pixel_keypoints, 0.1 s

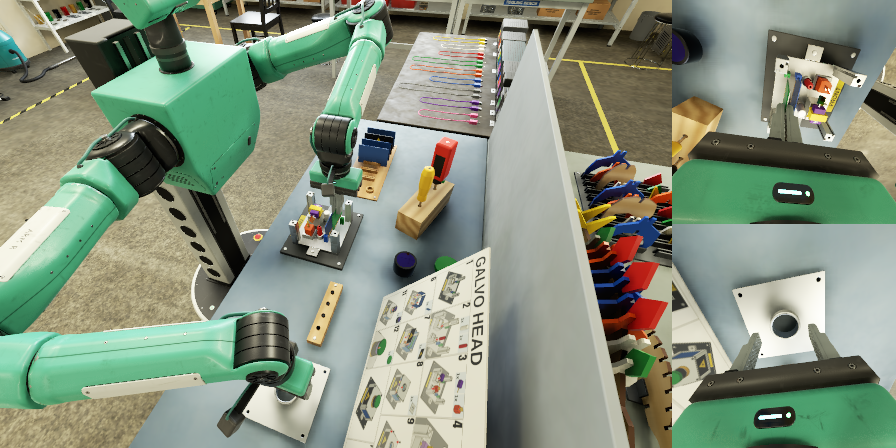R -91 297 565, 3 65 76, -94 -23 24, 70. L 3 -40 759, 3 65 76, -94 -24 24, 1. Base. Camera 666, -3 -66 -75

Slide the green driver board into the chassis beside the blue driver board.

R438708500 L499423511498478509503480511 B500500500
